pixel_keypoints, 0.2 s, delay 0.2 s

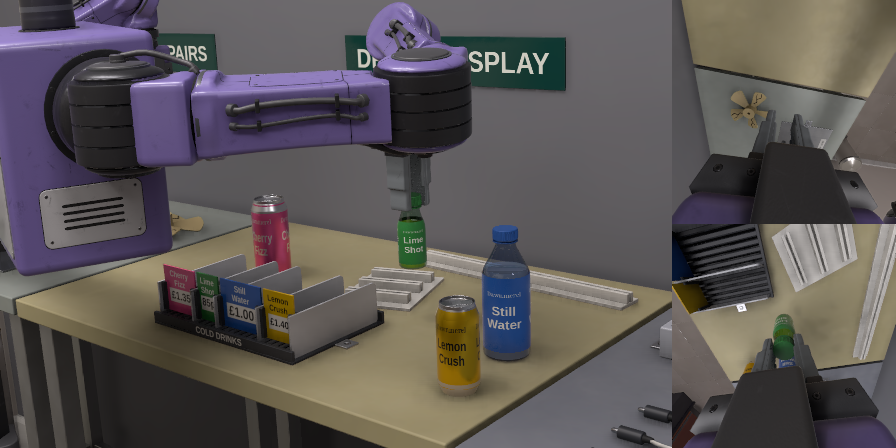R 98 -34 1350, 6 97 25, 67 -23 71, 28. L -325 -179 1751, 6 96 26, -67 23 -71, 24. Base. Camera 494, -6 -97 -25

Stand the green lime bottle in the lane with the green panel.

R488316511482453512504444509 L304239500302346500322340500 B500500500
